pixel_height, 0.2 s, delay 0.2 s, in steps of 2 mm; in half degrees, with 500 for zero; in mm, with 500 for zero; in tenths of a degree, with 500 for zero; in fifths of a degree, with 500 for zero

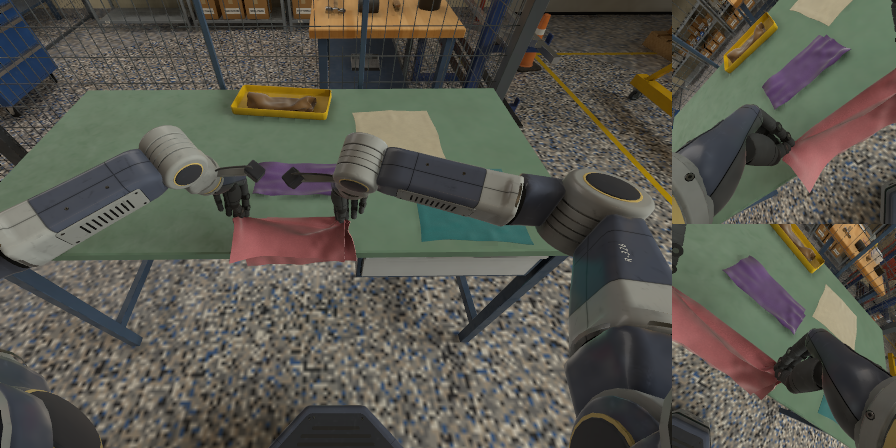R 12 502 410, 1 99 -13, -8 13 99, 0, tips 17 43 123, 22 49 125, 5 49 126, -12 47 122, -28 49 110. L -204 496 414, 1 99 -14, -6 -14 -99, 0, tips 15 -48 122, 23 -51 126, 3 -46 125, -13 -47 121, -28 -49 110. Base. Head 0 52. Camera 1456, 0 79 61, 100 0 0

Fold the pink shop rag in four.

R340212468495500500500t503526486i497482491m500491495r500501500l500500500 L244210470496500500500t504476487i496517492m502508495r500500500l500499500 B500500500
